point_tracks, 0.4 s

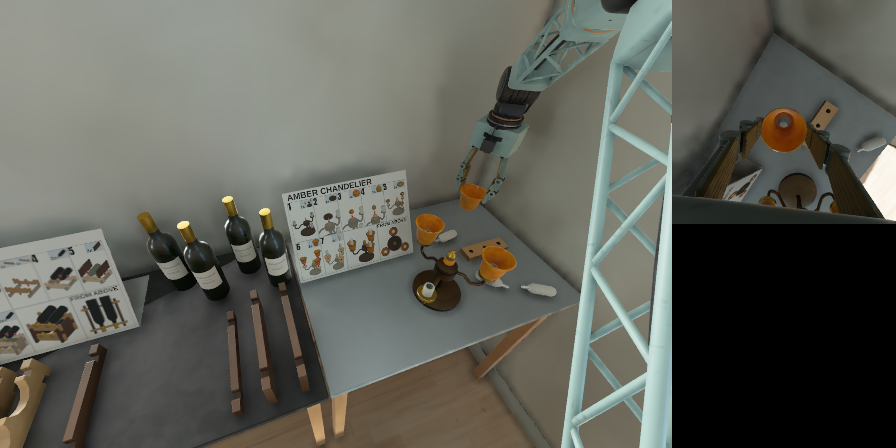R 476 -118 955, 1 71 71, 69 51 -52, 82. Base. Camera 780, 0 -72 -69
0: (486.3, 158.2, 0.871)
1: (459.5, 182.2, 0.982)
2: (487.6, 195.4, 0.929)
base: (0.000, 0.000, 0.000)

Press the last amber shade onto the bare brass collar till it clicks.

0: (485.3, 158.2, 0.787)
1: (457.3, 185.7, 0.894)
2: (485.3, 198.9, 0.845)
